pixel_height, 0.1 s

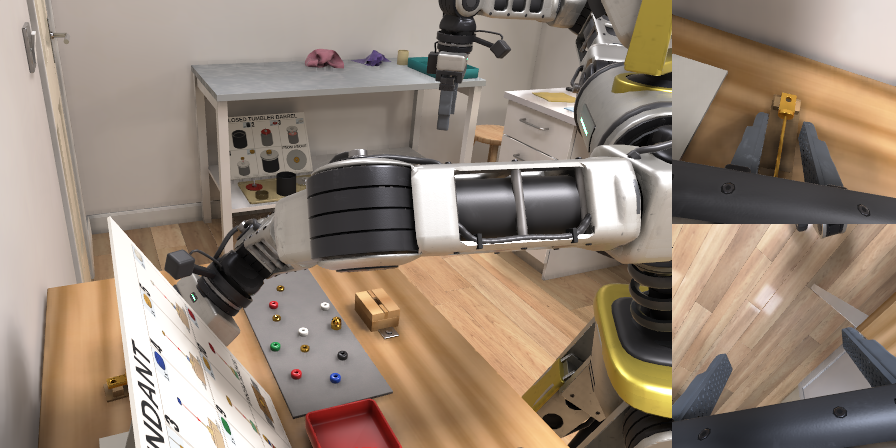R 222 299 1107, 0 100 0, -27 0 -96, 110. L -216 485 573, -68 64 -36, -46 0 89, 32. Base. Camera 506, 2 44 90, 100 -4 0

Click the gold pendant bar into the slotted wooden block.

R445114207 L144369020500500500468 B500500500
